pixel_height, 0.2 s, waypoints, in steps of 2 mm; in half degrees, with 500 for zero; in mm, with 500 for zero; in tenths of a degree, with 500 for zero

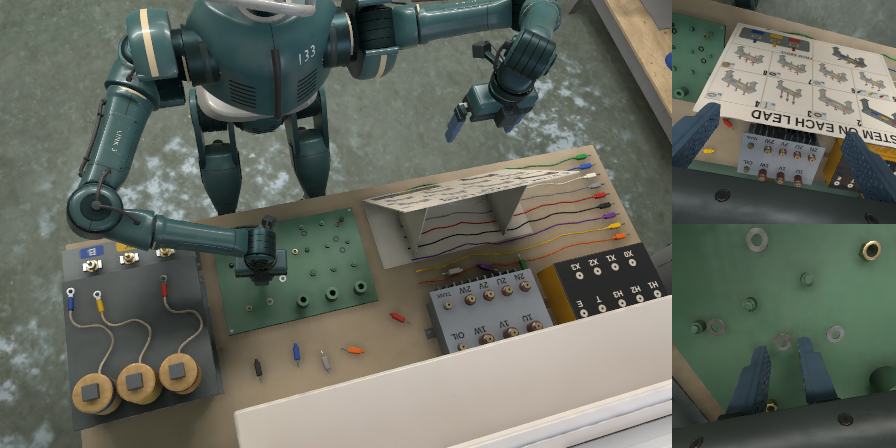R -37 1180 356, 0 100 1, 100 0 9, 26. L 366 806 543, 0 100 0, 97 0 25, 110. Base. Camera 1987, 11 92 38, 99 -11 0

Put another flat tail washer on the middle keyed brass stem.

R261276397 L479129591 B499500500
